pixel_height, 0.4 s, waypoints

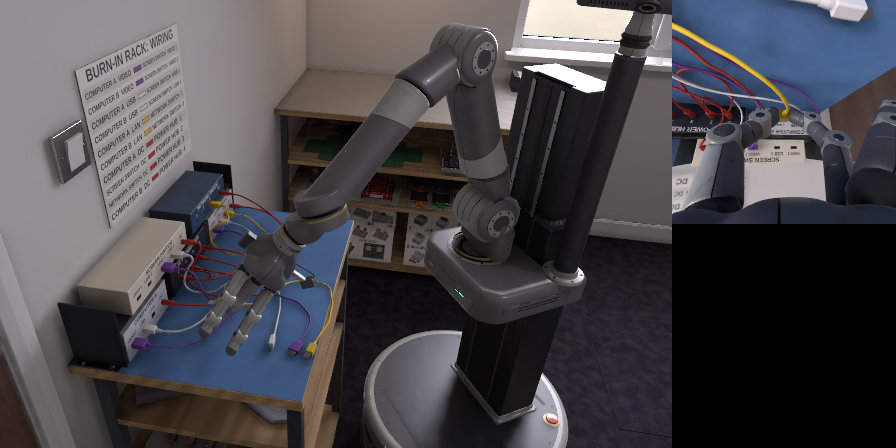R -194 685 816, -66 75 -4, 1 -5 -100, 7, tips 0 -16 175, 30 122 159, 0 14 177, -30 126 155. Base. Camera 756, 1 52 85, 100 -3 0

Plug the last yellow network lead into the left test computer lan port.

R204311057498506506493t500535480i500500500m500449464r500500500 B500500500
